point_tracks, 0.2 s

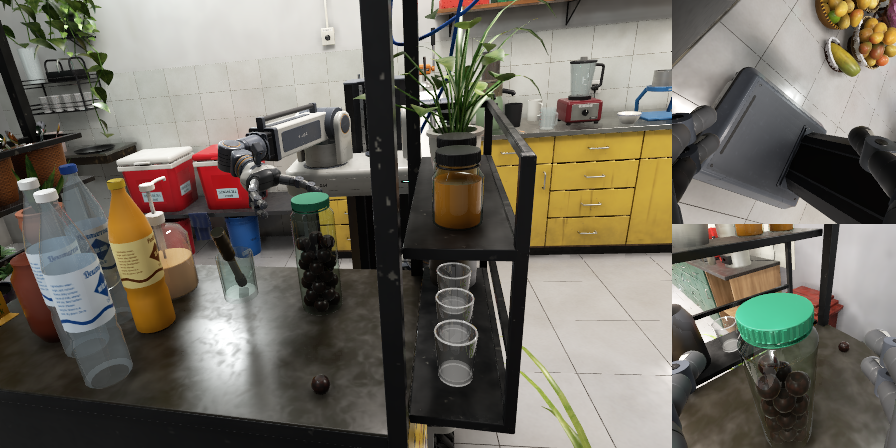R -98 -53 915, 65 46 -60, -76 32 -57, 120, tips 0 -69 145, 12 68 147, -12 68 147. L 165 186 1270, -46 64 62, -35 -77 54, 100, tips 0 59 145, 12 -58 146, -12 -58 146. Camera 1404, -9 -92 -37
0: (257.6, 175.5, 0.987)
1: (314.6, 188.8, 0.955)
2: (260.2, 208.1, 0.875)
3: (0.000, -0.069, 0.145)
4: (0.012, 0.068, 0.147)
5: (-0.012, 0.068, 0.147)
10: (414.7, 262.6, 1.196)
11: (383.0, 269.8, 1.302)
12: (400.0, 304.4, 1.237)
13: (0.000, 0.059, 0.145)
14: (0.012, -0.058, 0.146)
15: (-0.012, -0.058, 0.146)

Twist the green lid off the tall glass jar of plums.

0: (258.0, 180.6, 0.996)
1: (314.8, 194.5, 0.967)
2: (261.8, 214.5, 0.885)
10: (390.3, 259.2, 1.209)
11: (366.4, 266.0, 1.326)
12: (380.1, 300.0, 1.258)
